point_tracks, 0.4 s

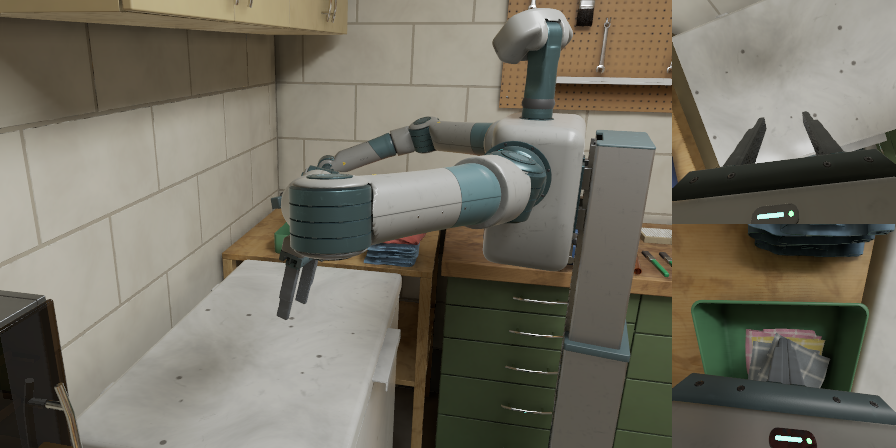R -27 56 1924, 0 95 31, -35 29 -89, 0. L -87 163 1129, -23 90 38, 40 -27 87, 68. Base. Camera 665, 1 -95 -30
0: (327.0, 206.0, 1.887)
1: (328.1, 238.4, 1.933)
2: (326.0, 240.2, 1.915)
10: (304.1, 251.5, 1.083)
11: (302.0, 295.0, 1.167)
12: (281.6, 312.2, 1.090)
base: (0.000, 0.000, 0.000)

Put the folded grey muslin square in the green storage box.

0: (327.0, 206.9, 1.891)
1: (328.0, 239.2, 1.937)
2: (326.0, 241.0, 1.919)
10: (304.1, 251.6, 1.083)
11: (302.0, 295.0, 1.167)
12: (281.6, 312.2, 1.090)
